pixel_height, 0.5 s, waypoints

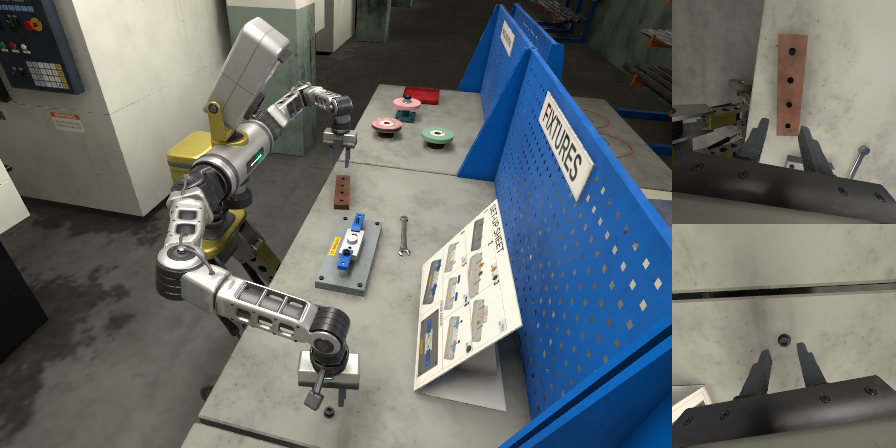R -2 738 430, 1 100 0, -100 1 6, 36. L 24 651 1277, 0 100 0, 97 0 -24, 42. Base. Camera 797, 1 59 81, 100 -2 0

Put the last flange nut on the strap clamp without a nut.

R328408017500498500500 L339162146500500500500
